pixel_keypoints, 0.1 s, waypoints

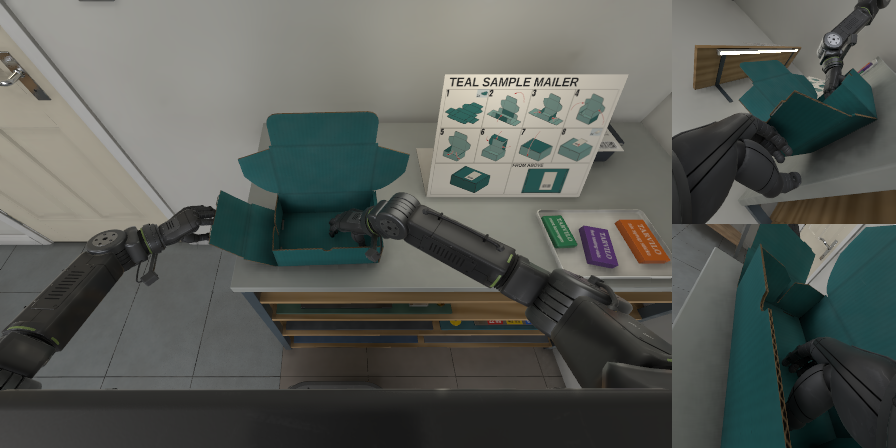R 28 42 725, -1 53 85, -84 -47 28, 70, tips 13 -2 105, 17 81 106, 3 80 105, -10 81 102, -23 81 89. L -277 14 691, 56 10 82, -62 70 34, 20, tips 12 -23 104, 18 -56 105, 4 -56 105, -11 -57 102, -23 -58 92. Base. Head 0 57. Camera 647, 0 -54 -84

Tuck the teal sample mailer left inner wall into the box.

R513486512528540507494513511t500501499i500500500m500508500r500500500l500500500 L346478436396501444407477431t500506500i500495500m500493500r500494500l500494500 B500500500 E503499
